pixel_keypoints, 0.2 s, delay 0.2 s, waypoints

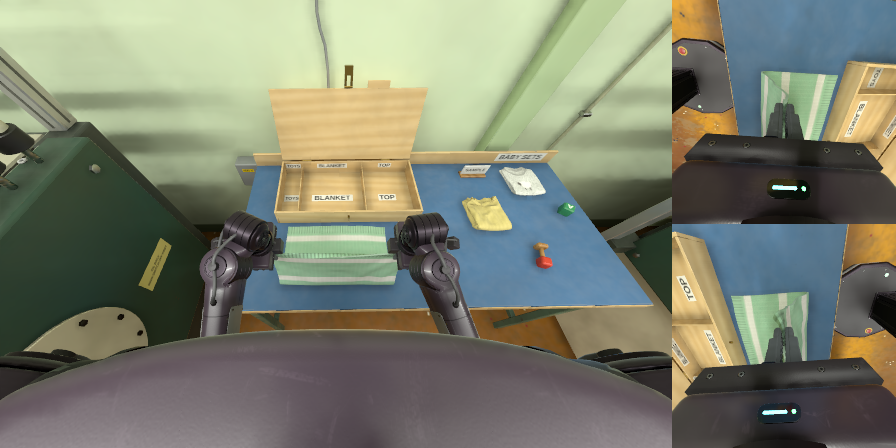R 173 86 635, 0 35 94, 1 94 -35, 4. L -176 88 634, 0 35 93, -1 -93 35, 4. Base. Head 0 57. Camera 785, 0 -54 -84

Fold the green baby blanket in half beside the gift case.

R569509555556524543557531549 L428511554441525543440532549 B500500500
